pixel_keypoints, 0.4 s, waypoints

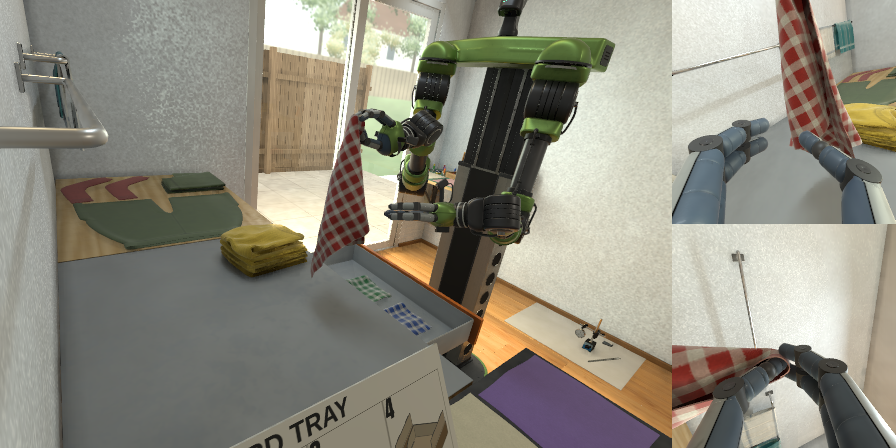R 58 -242 817, -71 -20 -68, 39 -91 -13, 0, tips 0 -4 146, 12 3 148, -12 2 147. L 135 -26 825, -100 -4 -4, -4 6 100, 32, tips 0 25 145, 12 -24 147, -12 -25 146. Base. Camera 1382, 12 -93 -36

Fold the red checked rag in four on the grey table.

R554372500522350500525338500t500533477i500472483m500475485 L606485500554483496558480504t500500500i500500500m500500500
